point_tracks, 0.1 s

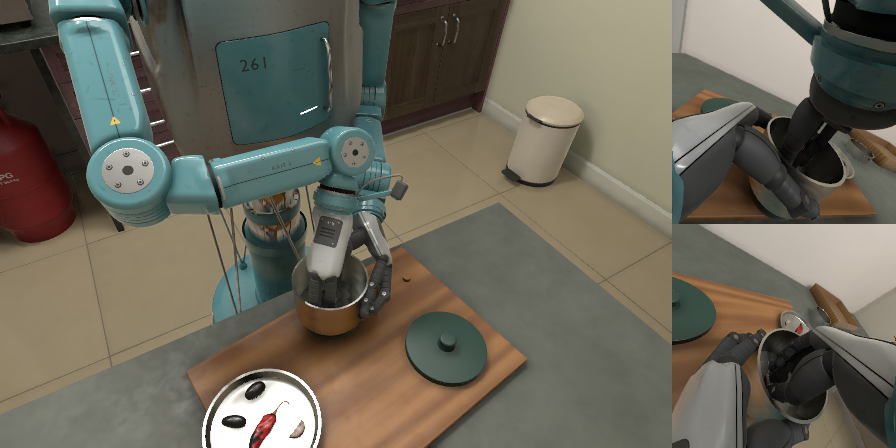R -8 106 694, 0 71 71, -34 66 -67, 27, tips 14 25 125, 24 68 125, 7 68 125. L 5 101 690, -65 72 -24, -72 -48 50, 96, tips 16 22 118, 22 -105 125, 4 -99 127. Base. Camera 633, 0 -71 -70
0: (329.7, 238.6, 0.610)
1: (335.3, 279.6, 0.710)
2: (324.9, 302.8, 0.679)
3: (0.014, 0.025, 0.125)
4: (0.024, 0.068, 0.125)
5: (0.007, 0.068, 0.125)
10: (386.2, 232.1, 0.719)
11: (312.2, 268.0, 0.719)
12: (366.4, 309.7, 0.661)
13: (0.016, 0.022, 0.118)
14: (0.022, -0.105, 0.125)
15: (0.004, -0.099, 0.127)
base: (0.000, 0.000, 0.000)

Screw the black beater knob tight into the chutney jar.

0: (329.6, 238.6, 0.609)
1: (334.9, 279.7, 0.710)
2: (325.0, 303.4, 0.677)
3: (0.015, 0.026, 0.125)
5: (0.007, 0.069, 0.125)
10: (386.3, 232.7, 0.719)
11: (312.5, 268.6, 0.719)
12: (365.8, 310.0, 0.662)
13: (0.014, 0.010, 0.121)
14: (0.020, -0.087, 0.129)
15: (0.005, -0.090, 0.126)
